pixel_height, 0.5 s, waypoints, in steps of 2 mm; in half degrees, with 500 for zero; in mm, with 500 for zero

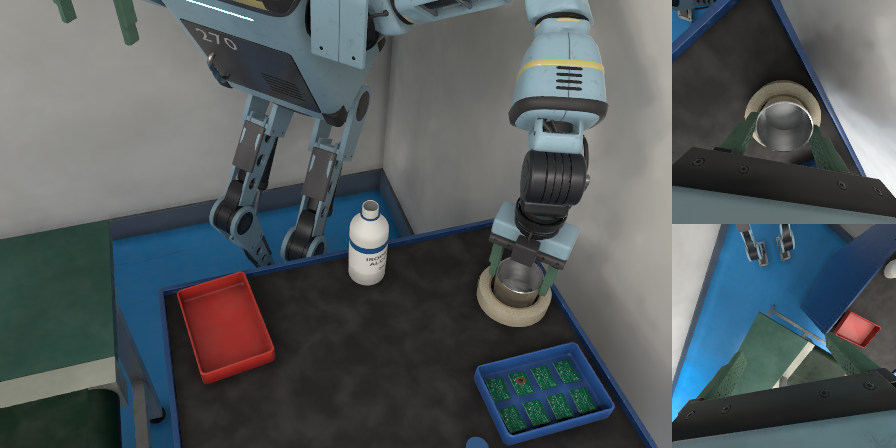R -338 472 821, 0 100 0, 87 0 -49, 110. L 286 777 604, 1 100 -1, 86 -1 -50, 70. Camera 1699, 0 74 68, 100 0 0

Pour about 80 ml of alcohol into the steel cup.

R097023614 L518276460500500500526
